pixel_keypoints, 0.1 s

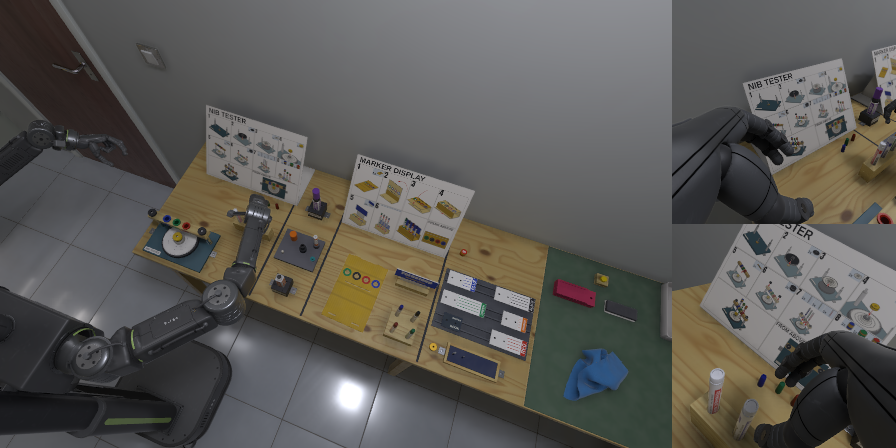R -300 -47 1364, -34 38 86, 11 -89 44, 44, tips 12 11 104, 20 67 105, 6 68 105, -8 34 55, -18 33 50. L -712 -215 1255, 52 67 52, -58 73 -36, 41, tips 13 -13 105, 20 -66 106, 5 -66 105, -9 -34 55, -18 -32 50. Base. Camera 1382, 0 -44 -90

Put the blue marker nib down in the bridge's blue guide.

R419460514412493514415473511t500504500i500495500m500495500r500500500l500500500 L250356500t500501500i500500500m500500500r500500500l500500500 B500500500
